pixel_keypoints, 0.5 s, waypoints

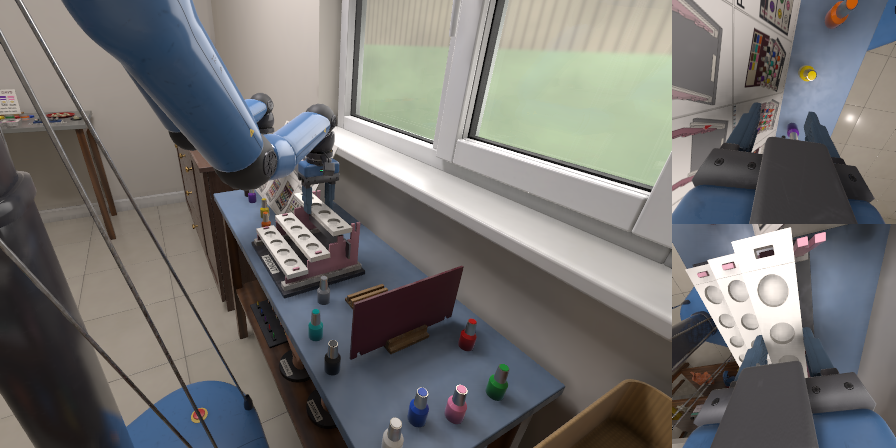R -47 -48 917, -4 89 46, 88 -19 43, 52. L -233 -173 1183, 3 94 35, -88 19 -43, 64. Base. Camera 535, 3 -89 -46

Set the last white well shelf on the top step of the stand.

R482421514471487515491481510 L428370500 B500500500
